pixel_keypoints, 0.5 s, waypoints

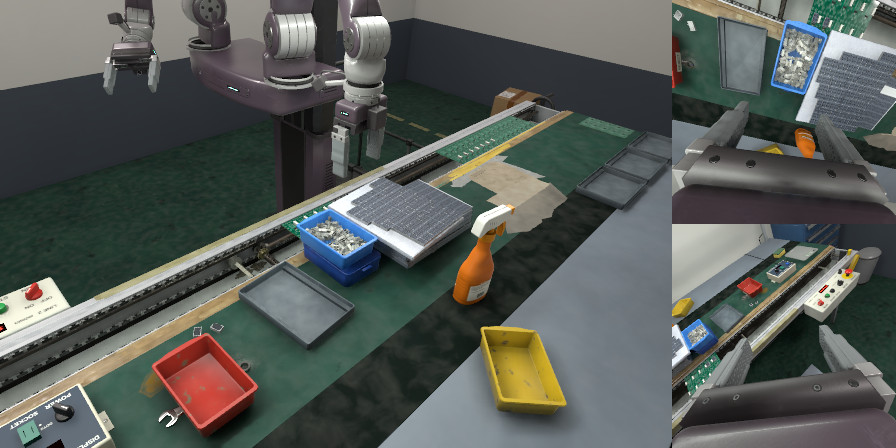R -501 -336 1101, 8 91 -41, -100 7 -5, 94. L 41 -123 872, -4 81 58, 64 -42 64, 94. Camera 1474, 4 -82 -58

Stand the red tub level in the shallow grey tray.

R300239500319292500271295500 L525313500509385508531425492
